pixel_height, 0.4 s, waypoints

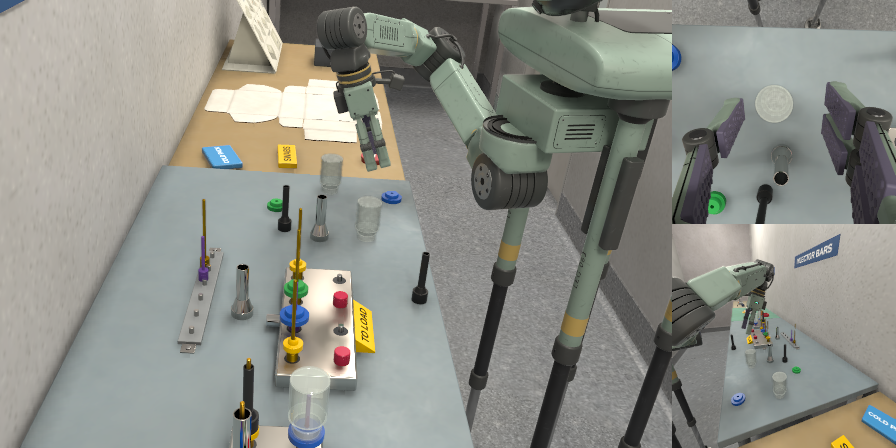R 114 521 1269, 33 94 1, 3 0 -100, 61. Base. Camera 715, 3 47 88, 100 -7 0

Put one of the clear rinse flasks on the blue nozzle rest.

R373180130500503498500 B500500500
